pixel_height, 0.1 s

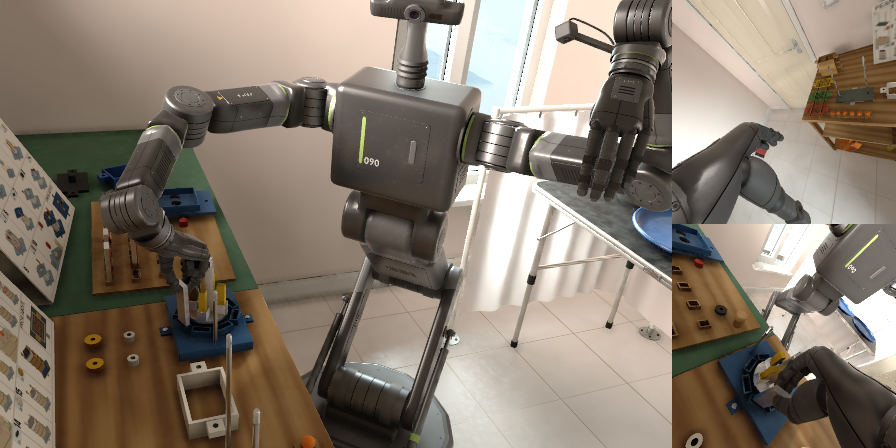R -228 695 1015, -1 100 0, 69 1 72, 5, tips 15 36 124, 23 57 125, 5 55 125, -10 42 56, -22 42 51. L 389 339 839, 0 100 0, 40 0 91, 96, tips 15 12 123, 21 -106 124, 4 -106 125, -13 -107 122, -28 -104 102. Base. Camera 816, 4 47 88, 100 -8 0

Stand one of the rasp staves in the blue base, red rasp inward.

R181288111500500501495t500516494i499492497m500492496r500500500l500500500 L591173477 B500500500
